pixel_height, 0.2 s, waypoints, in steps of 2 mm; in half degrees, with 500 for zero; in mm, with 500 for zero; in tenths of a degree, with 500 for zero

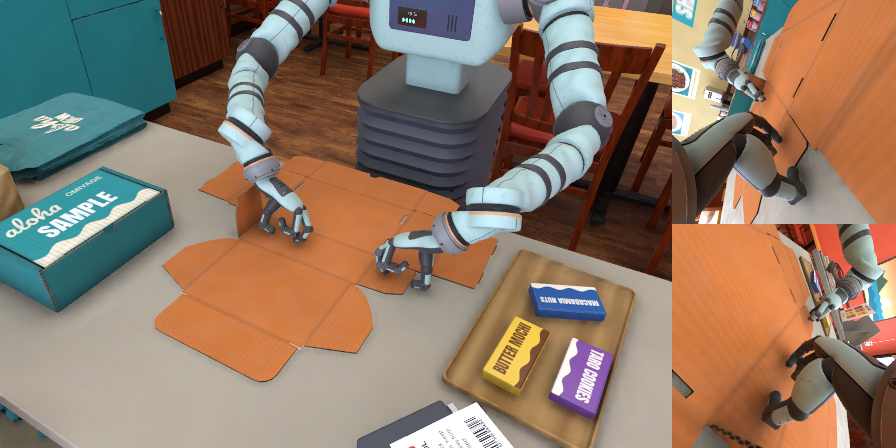R -87 572 713, -15 95 -28, 88 -1 -48, 25, tips 13 13 90, 13 65 91, 5 36 62. L 109 573 606, -24 95 -22, 86 10 -50, 25, tips 13 -13 90, 13 -65 91, 5 -37 63. Base. Camera 1373, 1 60 80, 100 -1 0

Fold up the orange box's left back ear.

R282241397501500500502t501499501i499502503m500500500 L395281400500500500501t500500500i500500500m500500500 B500500500
